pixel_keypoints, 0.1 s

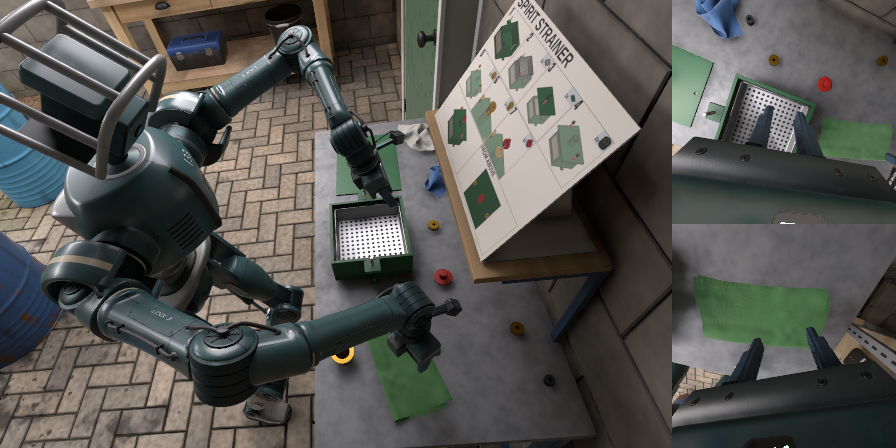R 152 263 817, 14 62 77, 55 59 -58, 60. L 127 -67 952, 48 51 71, 17 74 -64, 30. Base. Camera 928, -13 -62 -77

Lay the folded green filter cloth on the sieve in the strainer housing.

R569644511560658511581708509 L527392517553448516547427515
